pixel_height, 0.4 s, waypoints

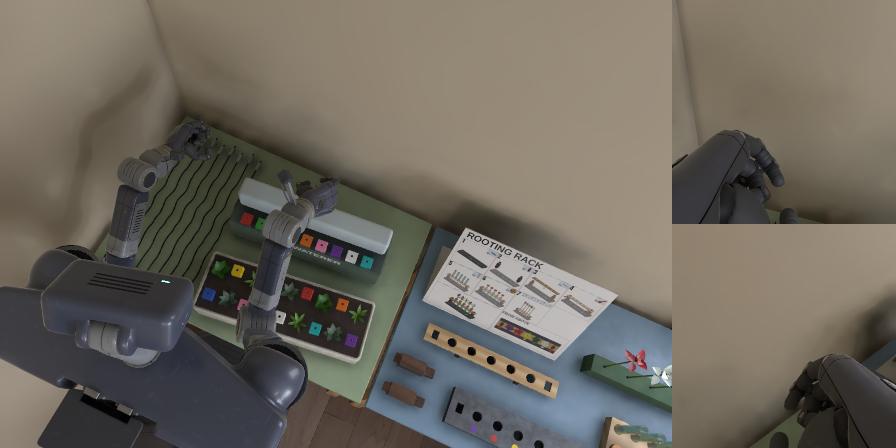R 42 1164 558, -17 71 68, 97 0 25, 12, tips 18 28 107, 18 66 107, 6 43 74, -10 40 66, -22 39 59. L -232 1211 680, 67 71 21, 11 19 -98, 12, tips 18 -28 107, 18 -65 108, 6 -43 74, -10 -40 66, -21 -39 60. Base. Camera 1477, 8 93 36, 100 -8 0

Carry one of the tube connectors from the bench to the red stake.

R313180314500500500501t500501500i500500500m500500500r500500500l500500500 L220145231524538523501t500499499i500500500m500500500r500500500l500500500 B500500500
